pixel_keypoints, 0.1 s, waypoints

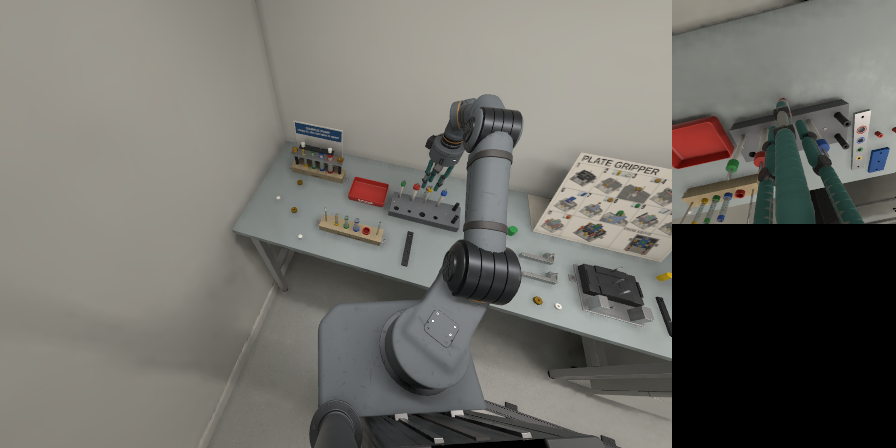R 365 -155 968, 0 53 85, 98 -18 12, 38. Camera 825, 0 -54 -84

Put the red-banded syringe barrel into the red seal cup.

R602413523585448521598445520
